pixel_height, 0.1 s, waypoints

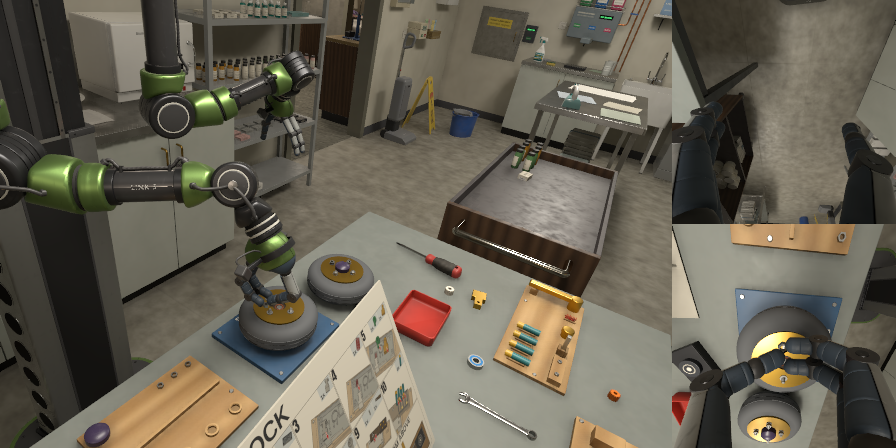R -62 540 613, 0 100 0, -92 0 40, 0, tips 0 -8 129, 12 10 131, -12 6 130. L -110 455 1229, 9 99 10, -79 1 61, 126, tips 0 75 145, 12 -74 147, -12 -74 147. Base. Camera 648, 6 50 86, 99 -12 0

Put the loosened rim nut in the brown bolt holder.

R237318107500545500500t500502499i500496498m500500500 L280141193501501500500 B500500500
